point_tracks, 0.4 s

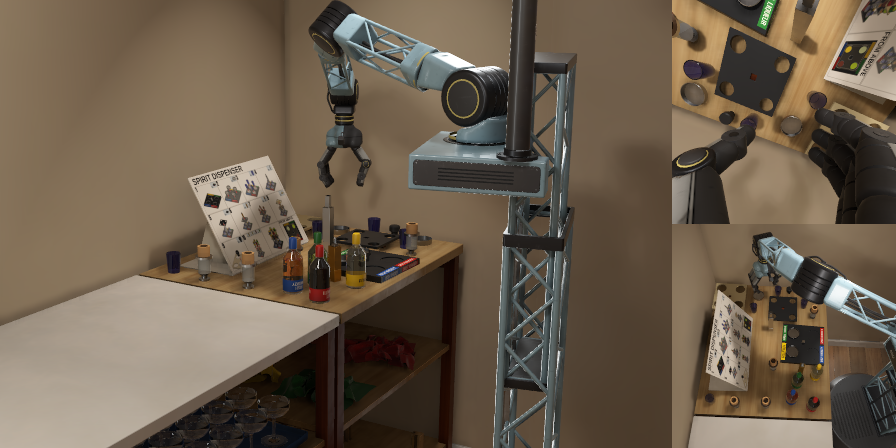R 26 -142 3183, 0 97 23, -99 -4 16, 76, tips 0 -51 176, 30 49 178, 0 49 178, -30 48 178. Base. Camera 827, 1 -97 -24
0: (343.3, 140.8, 3.156)
1: (358.3, 178.8, 3.175)
2: (328.4, 177.9, 3.191)
3: (0.000, -0.051, 0.176)
4: (0.030, 0.049, 0.178)
5: (0.000, 0.049, 0.178)
6: (-0.030, 0.048, 0.178)
base: (0.000, 0.000, 0.000)

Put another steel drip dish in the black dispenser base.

0: (339.2, 162.9, 3.240)
1: (353.1, 200.3, 3.255)
2: (324.8, 198.3, 3.282)
5: (0.000, 0.048, 0.178)
